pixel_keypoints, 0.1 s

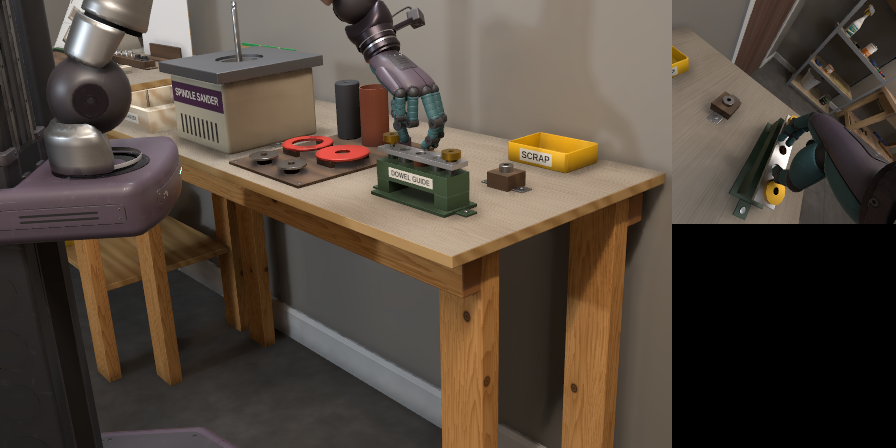R 126 -136 1283, 6 94 34, 61 24 -75, 39, tips 12 23 123, 24 76 125, 6 76 125, -10 40 66, -21 39 59. Base. Camera 421, -6 -94 -34

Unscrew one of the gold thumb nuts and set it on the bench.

R566253519555361519582370517t504496501i500500500m500501500r500500500l500501499 B500500500
